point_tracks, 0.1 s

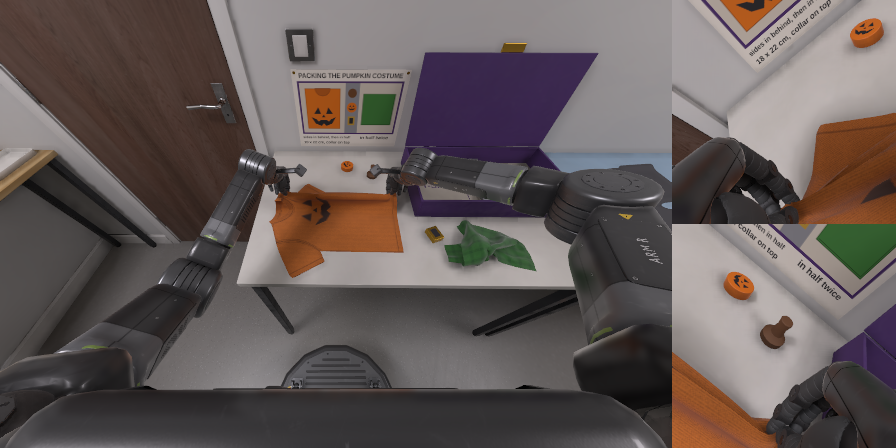R 190 -102 765, 0 61 79, 1 -79 61, 0, tips 14 54 118, 23 58 126, 4 60 126, -12 52 122, -28 54 109. L -177 -105 770, 0 61 79, 0 79 -61, 0, tips 17 -49 121, 22 -60 126, 4 -54 124, -12 -52 122, -28 -54 109. Base. Head 0 52. Camera 1420, 0 -60 -80
0: (398.4, 164.3, 0.670)
1: (391.0, 195.2, 0.759)
2: (390.2, 191.0, 0.771)
3: (0.014, 0.054, 0.118)
4: (0.023, 0.058, 0.126)
5: (0.004, 0.060, 0.126)
6: (-0.012, 0.052, 0.122)
7: (-0.028, 0.054, 0.109)
10: (276.3, 163.8, 0.675)
11: (283.2, 194.5, 0.764)
12: (284.1, 190.3, 0.776)
13: (0.017, -0.049, 0.121)
14: (0.022, -0.060, 0.126)
15: (0.004, -0.054, 0.124)
16: (-0.012, -0.052, 0.122)
17: (-0.028, -0.054, 0.109)
base: (0.000, 0.000, 0.000)
head: (-0.001, 0.906)

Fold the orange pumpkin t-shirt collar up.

0: (400.5, 163.2, 0.650)
1: (392.7, 195.1, 0.738)
2: (391.8, 190.9, 0.751)
3: (0.021, 0.079, 0.102)
4: (0.019, 0.034, 0.114)
5: (0.005, 0.045, 0.119)
10: (274.6, 162.7, 0.654)
11: (281.9, 194.4, 0.743)
12: (282.8, 190.1, 0.756)
13: (0.022, -0.079, 0.100)
14: (0.019, -0.034, 0.114)
15: (0.005, -0.046, 0.119)
16: (-0.012, -0.051, 0.122)
head: (0.001, 0.906)
